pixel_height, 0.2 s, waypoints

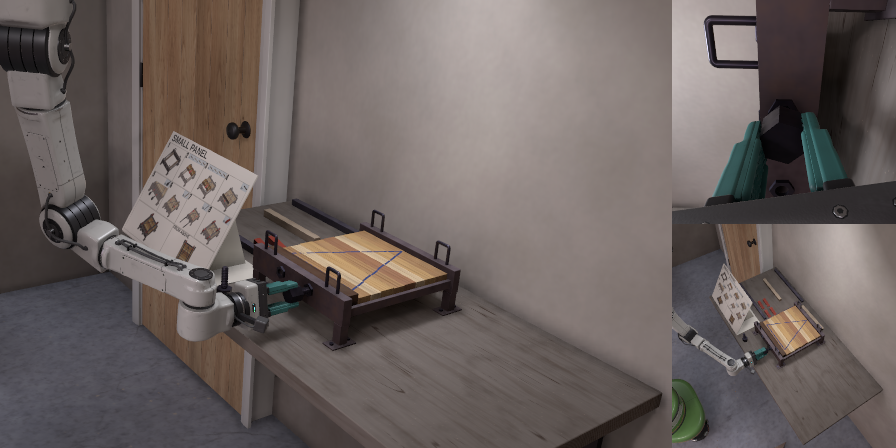R -33 757 1575, 78 0 62, 12 98 -16, 31. Base. Camera 842, 3 35 94, 100 -8 0

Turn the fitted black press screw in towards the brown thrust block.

R289294085500500500511 B500500500
